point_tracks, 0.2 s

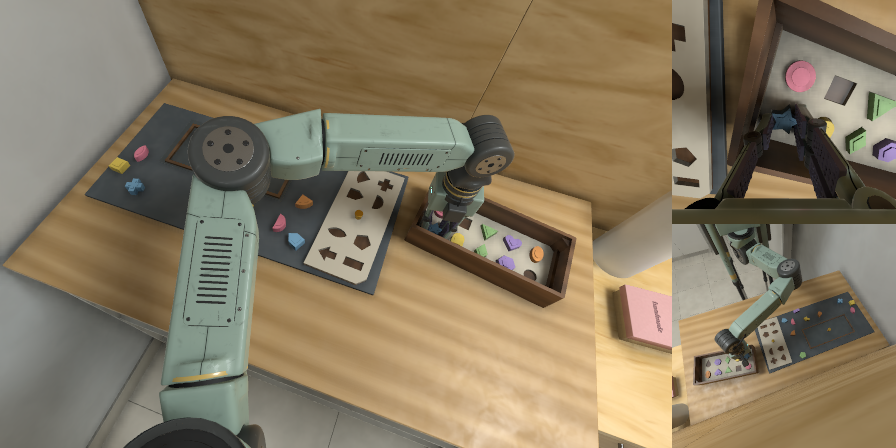R 210 5 730, -4 49 87, 98 17 -5, 27. Base. Camera 660, 5 -49 -87
0: (454.0, 193.3, 0.625)
1: (423.5, 223.6, 0.731)
2: (445.8, 227.4, 0.728)
base: (0.000, 0.000, 0.000)

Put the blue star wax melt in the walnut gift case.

0: (453.9, 193.3, 0.625)
1: (419.9, 223.0, 0.731)
2: (449.3, 228.0, 0.728)
